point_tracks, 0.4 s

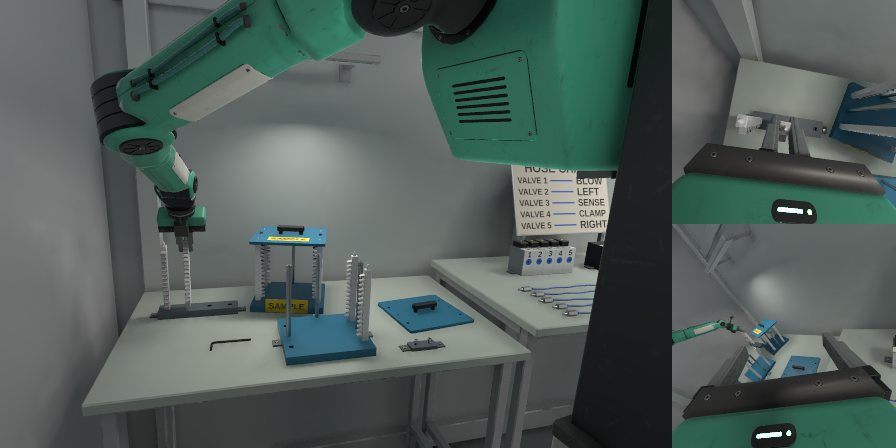R 603 -137 968, -83 1 56, 55 16 82, 110. L -403 60 1058, -15 75 65, 97 -2 25, 13. Base. Camera 499, 3 -98 -22
0: (641.8, 162.6, 0.901)
1: (578.9, 159.5, 0.915)
2: (581.1, 174.2, 1.021)
10: (180.5, 211.3, 0.980)
11: (191.6, 245.2, 1.062)
12: (178.4, 245.6, 1.054)
base: (0.000, 0.000, 0.000)

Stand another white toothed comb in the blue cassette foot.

0: (641.9, 162.6, 0.901)
1: (579.1, 159.6, 0.915)
2: (581.2, 174.2, 1.021)
10: (191.3, 200.8, 0.969)
11: (196.2, 236.0, 1.048)
12: (188.0, 236.5, 1.040)
